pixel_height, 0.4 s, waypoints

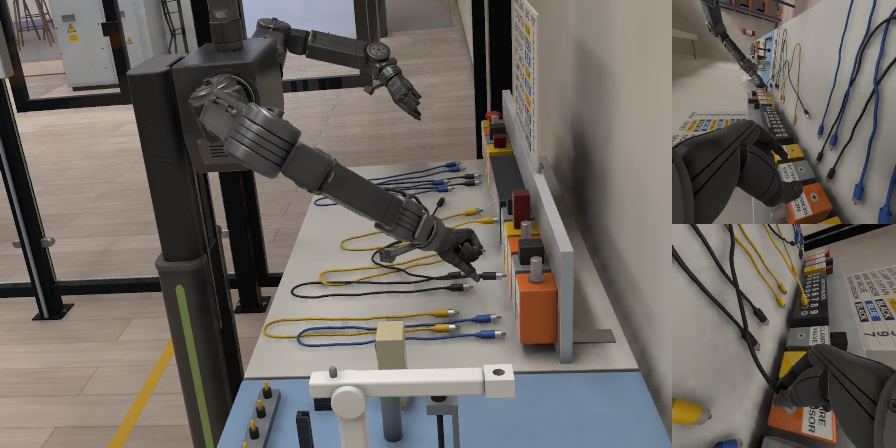R 190 657 1308, 55 79 -27, 46 -2 89, 0, tips 8 33 106, 15 43 106, 5 38 55, -8 35 49, -18 35 44. L 165 548 2068, 64 76 -9, 11 3 99, 19, tips 13 -18 104, 13 -61 105, 5 -37 62, -8 -34 56, -18 -33 50. Base. Camera 721, -4 38 93, 100 10 0

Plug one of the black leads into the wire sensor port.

R478274064t505514496i500490496m500499501r500500500l500499501 L416114173500500500501t500500500i500500500m500500501r500500501l500500500 B500500500
